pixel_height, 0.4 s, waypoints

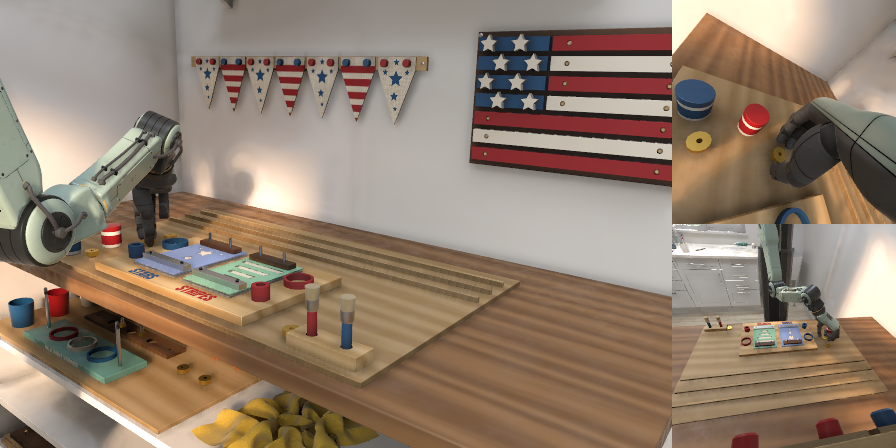R -396 346 1249, -1 100 2, -36 -2 93, 34, tips 20 29 149, 30 83 150, 8 83 150, -13 48 80. Base. Camera 380, 0 24 97, 100 -2 0

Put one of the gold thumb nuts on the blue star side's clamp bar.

R147236029500500500489t500505500i500496500m500494500r500500500 B500500500
